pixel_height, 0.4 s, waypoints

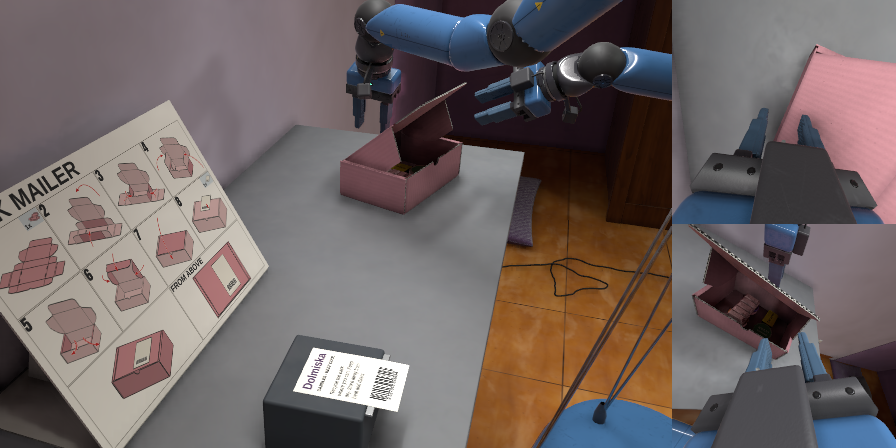R 283 402 1217, -75 48 45, 10 -59 80, 40. L 76 457 1275, 2 96 28, 91 10 -40, 44. Base. Camera 575, 0 47 88, 100 -1 0

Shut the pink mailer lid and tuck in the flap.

R477097197526479472500 L371122117500500500501 B500500500
